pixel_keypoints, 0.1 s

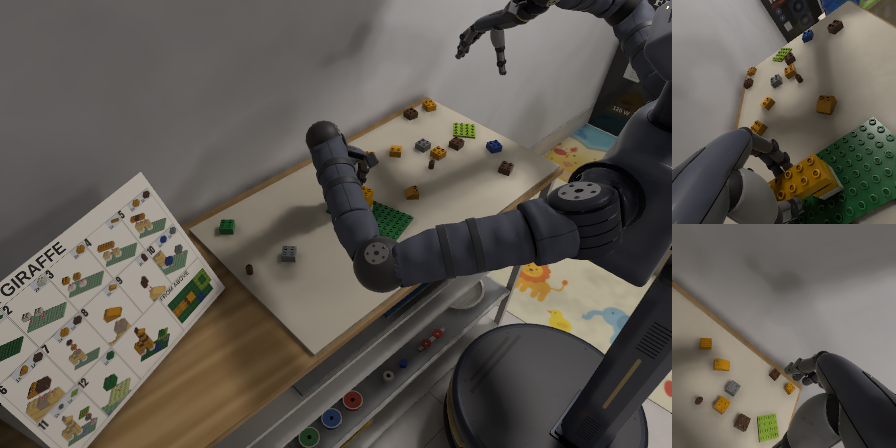R 343 -385 1246, 0 72 70, -71 -49 50, 96, tips 15 -12 123, 21 106 124, 4 106 125, -13 107 122, -28 104 102. L 41 -89 1255, -1 72 70, -52 60 -62, 25, tips 15 -26 124, 24 -66 126, 7 -66 125, -10 -42 56, -22 -42 51. Camera 889, 0 -72 -70

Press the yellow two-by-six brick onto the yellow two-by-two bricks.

R653182500 L518383503513450506519439499t504465485i497520493m498516493r500500500l500500500
